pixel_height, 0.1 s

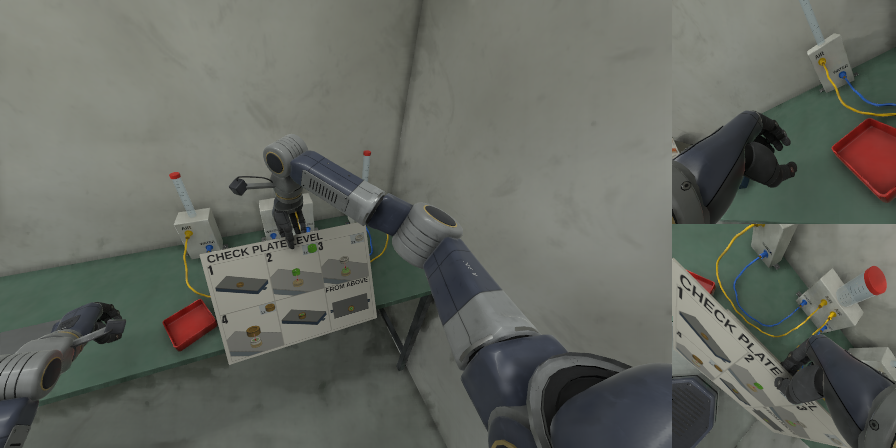R -117 413 457, 20 91 -37, -44 42 79, 0, tips 16 40 123, 20 53 126, 5 51 124, -13 48 121, -28 50 109. L -527 543 303, -10 94 32, 53 33 -78, 26, tips 15 -26 125, 21 -67 125, 4 -67 125, -13 -68 121, -27 -69 109. Base. Camera 664, 0 61 79, 100 0 0

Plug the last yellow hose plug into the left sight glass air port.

R289242249500500500500t502527487i499481491m500494497r501497499l500500500 L114326121500500500500t500500500i500500500m500500500r500500500l500500500 B500500500
